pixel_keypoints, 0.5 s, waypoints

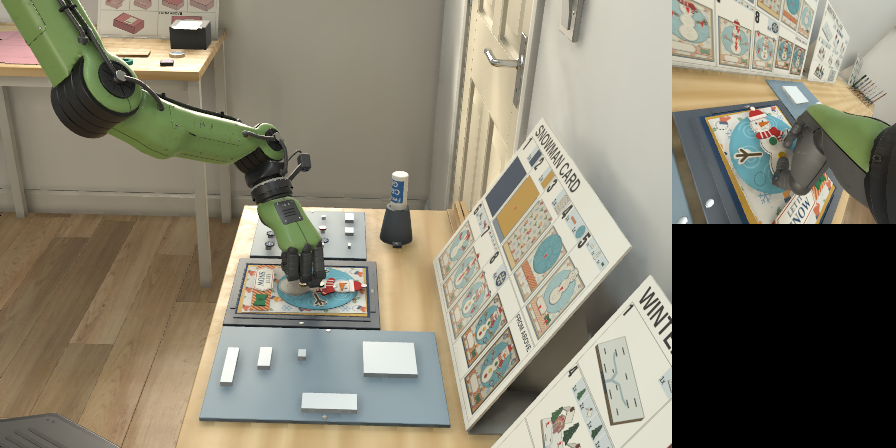R -52 93 1220, 1 91 40, 52 34 -78, 8, tips 18 30 106, 18 64 108, 6 43 73, -10 40 65. Base. Camera 645, 2 -89 -45

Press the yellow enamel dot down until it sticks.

R454475495455571502467582501t500500500i500500500m500500500r500500500 B500500500
